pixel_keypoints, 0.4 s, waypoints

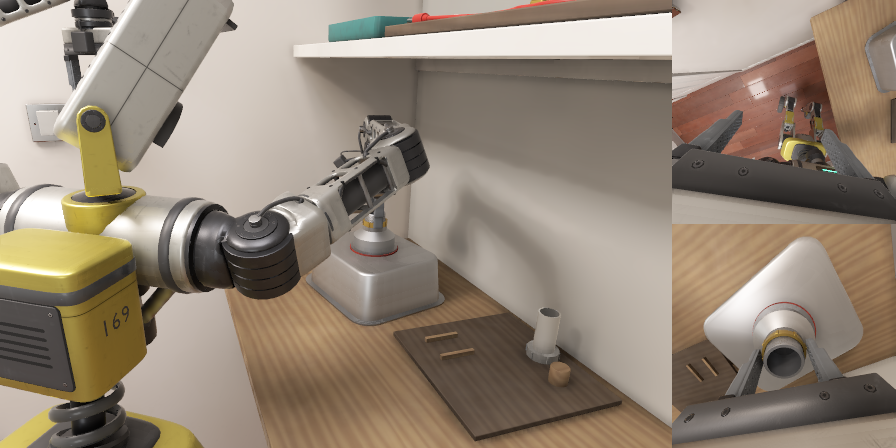R 92 -13 1117, -1 94 33, -12 -33 94, 60. L -451 -251 923, -1 94 33, 96 9 -25, 110. Base. Camera 1388, 1 -94 -33

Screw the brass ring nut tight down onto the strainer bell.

R540416500540498503535484497 L260208500 B500500500
